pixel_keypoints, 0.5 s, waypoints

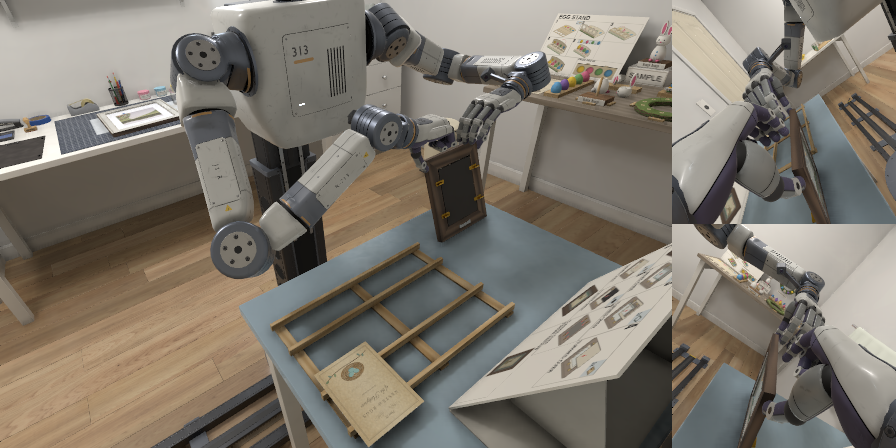R 223 -154 845, 46 53 71, 67 -74 11, 39, tips 15 8 124, 15 81 125, 7 43 74, -10 40 66, -21 39 60. L 319 -199 899, -33 90 28, 74 6 67, 57, tips 15 -9 124, 21 -81 125, 4 -81 126, -12 -82 122, -28 -84 109. Base. Camera 571, -7 -82 -57

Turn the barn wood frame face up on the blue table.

R615350424623422433636400430t500521498m500500500r500500500l500500500 L688307431668392428656383437t501481498m500499500l500500500 B500500500
